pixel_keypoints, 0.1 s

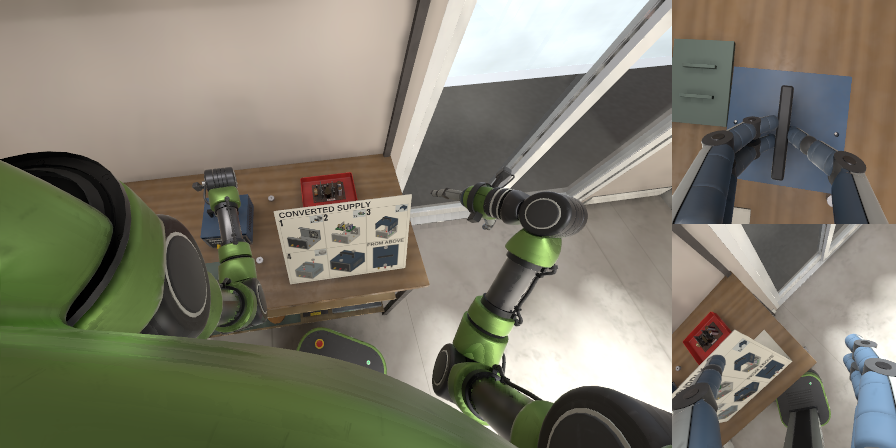R 315 -40 678, 9 4 100, 86 50 -10, 126, tips 0 -75 146, 12 74 147, -12 74 147. L -398 -52 952, -34 55 77, -14 -83 54, 8, tips 0 11 144, 12 -14 146, -12 -14 146. Base. Camera 1824, 0 -46 -89

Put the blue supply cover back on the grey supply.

R646466500i500500500m500500500 L387444502387474499386480505t500481491i500516494m500518492 B500500500
